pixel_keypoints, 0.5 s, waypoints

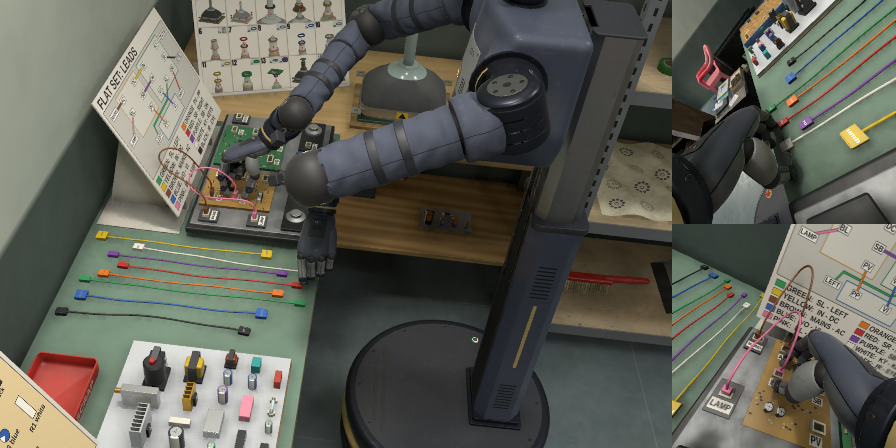R -219 -69 1712, -16 90 42, -98 -18 1, 12, tips 16 28 124, 16 65 125, 7 44 67, -10 41 59, -22 41 53. L -60 105 1621, -7 76 65, 13 -64 76, 13, tips 18 -27 106, 17 -67 108, 6 -44 74, -10 -40 66, -21 -39 60. Base. Camera 1899, 7 -75 -65

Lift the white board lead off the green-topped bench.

R405370499408449499392444499t500499500i500501500m500499505r500500506l501498506 L473510500471568499469581502t500496500i501505500m500500500r500500500l501500499 B500500500
